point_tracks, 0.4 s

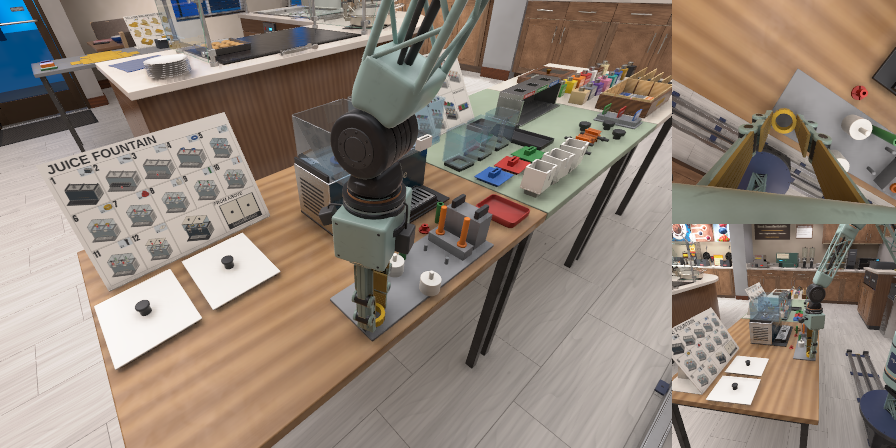R 69 157 634, 6 79 61, 46 -56 69, 45. Base. Camera 558, -6 -79 -61
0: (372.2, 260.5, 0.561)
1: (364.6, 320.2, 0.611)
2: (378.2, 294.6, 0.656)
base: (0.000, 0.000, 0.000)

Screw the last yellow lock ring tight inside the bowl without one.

0: (369.8, 230.2, 0.543)
1: (365.3, 292.7, 0.596)
2: (374.2, 271.6, 0.635)
